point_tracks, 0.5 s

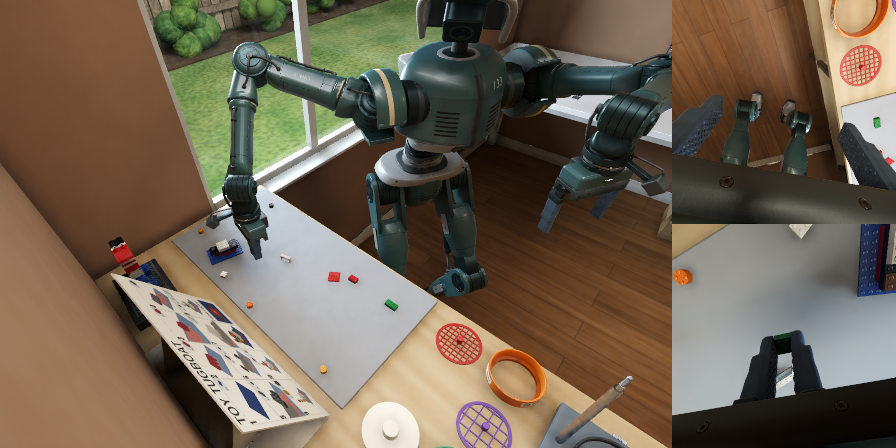R -217 77 989, 3 78 63, -56 -51 65, 15. L 452 -11 698, 4 73 68, -96 22 -18, 110. Base. Camera 797, -4 -73 -68
0: (246.8, 216.4, 0.913)
1: (257.6, 254.9, 0.977)
2: (252.3, 247.7, 1.000)
10: (599.6, 164.6, 0.616)
11: (542.0, 224.6, 0.687)
12: (599.1, 210.0, 0.710)
base: (0.000, 0.000, 0.000)

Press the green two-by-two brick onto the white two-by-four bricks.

0: (215.3, 202.0, 0.972)
1: (225.4, 238.4, 1.039)
2: (223.5, 234.6, 1.053)
10: (599.5, 164.8, 0.617)
11: (541.9, 224.8, 0.687)
12: (599.1, 210.1, 0.710)
